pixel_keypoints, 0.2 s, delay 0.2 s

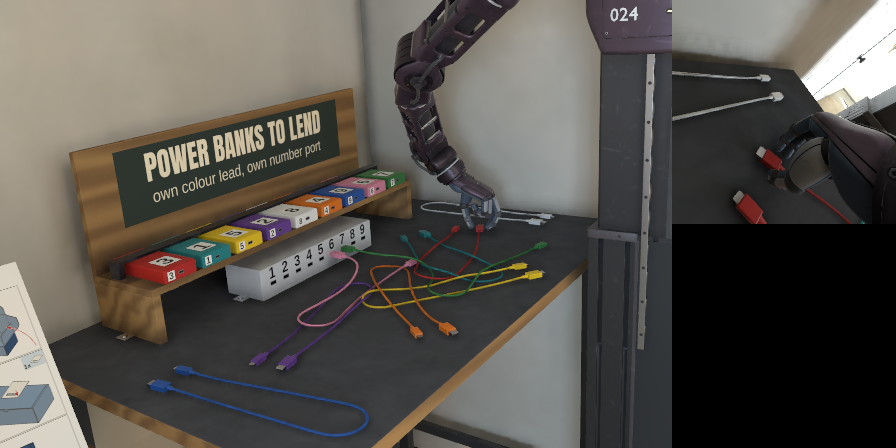R 306 0 1537, 9 95 29, 96 0 -29, 22, tips 12 22 104, 20 57 105, 5 57 105, -8 34 55, -18 32 50. Base. Camera 1322, -9 -95 -29

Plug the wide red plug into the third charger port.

R640420500634502500651502501t500502500i500498500m500497500r500500499l500500500
